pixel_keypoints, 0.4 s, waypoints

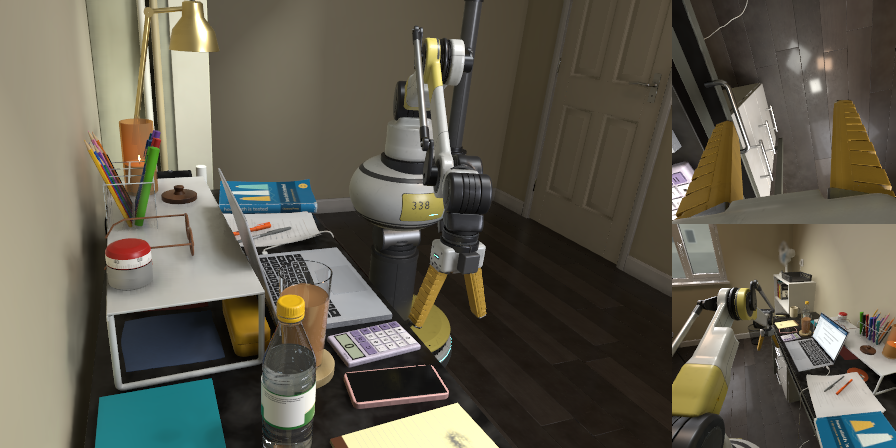R 215 187 1012, -5 92 38, 94 -8 33, 111. Camera 590, 5 -93 -37

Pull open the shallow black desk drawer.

R618561498579652497638638497
